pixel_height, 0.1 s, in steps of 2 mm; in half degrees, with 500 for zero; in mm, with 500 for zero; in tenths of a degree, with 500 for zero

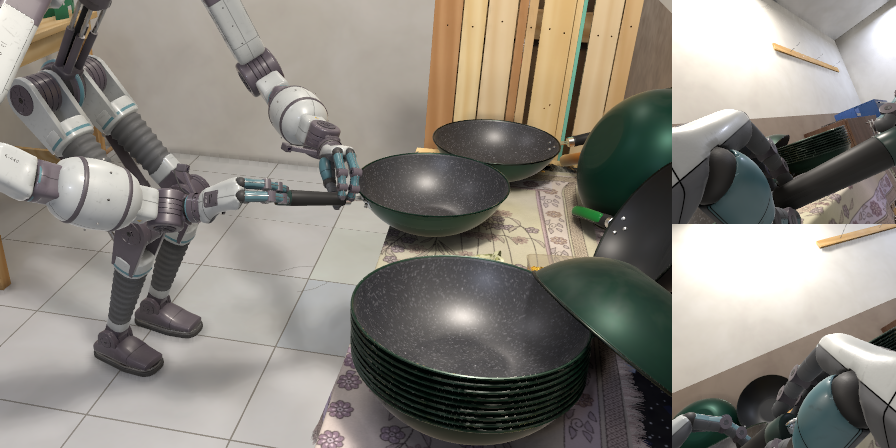R -115 668 1426, 93 18 33, 37 -56 -74, 25, tips 22 28 153, 30 72 154, 6 75 155. L 22 698 1482, 10 61 -78, -39 75 54, 23, tips 21 -36 153, 29 -79 155, 6 -80 154. Base. Camera 1347, 1 46 89, 100 -2 0

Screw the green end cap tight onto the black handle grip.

R277193339532506512485t500510498i499495499m500493498 L340195326500500500485t503479494i500513496m500505498 B500500500
